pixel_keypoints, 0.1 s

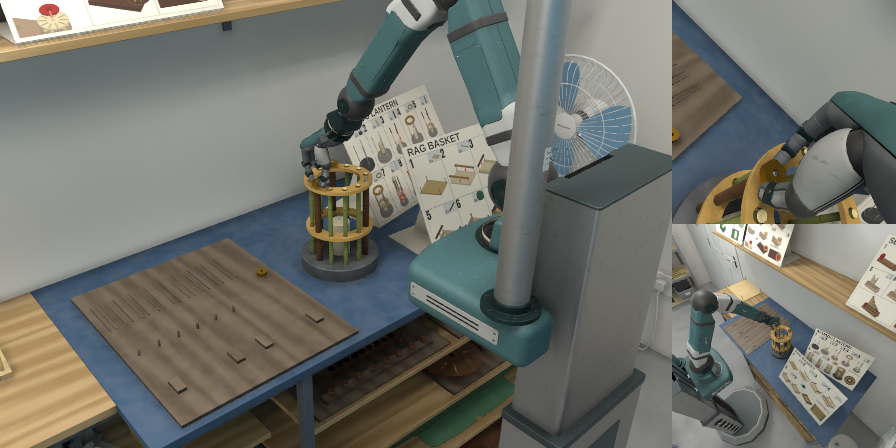R -44 -100 1566, 2 87 48, -67 -35 66, 11, tips 14 28 124, 15 63 126, 7 45 69. Base. Camera 1764, -2 -88 -48

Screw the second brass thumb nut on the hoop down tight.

R478358500485436498474428501t499495500i501505500m500500499 B500500500
